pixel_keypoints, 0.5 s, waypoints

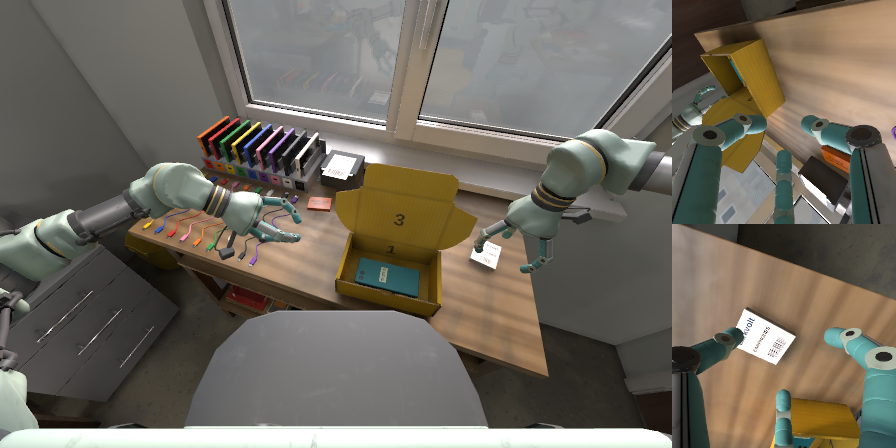R 389 58 562, -3 67 74, -54 61 -58, 93, tips 0 -55 147, 47 27 147, -47 27 147. L -102 17 558, 78 36 50, -62 55 57, 42, tips 0 29 146, 25 -15 147, -25 -14 147. Base. Head 0 49. Camera 536, 0 -65 -76

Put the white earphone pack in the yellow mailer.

R687470554663499545652547553t500500500i501500500m500500500 L404479501448520500462498500t500500500i500500500m500501500 B500500500
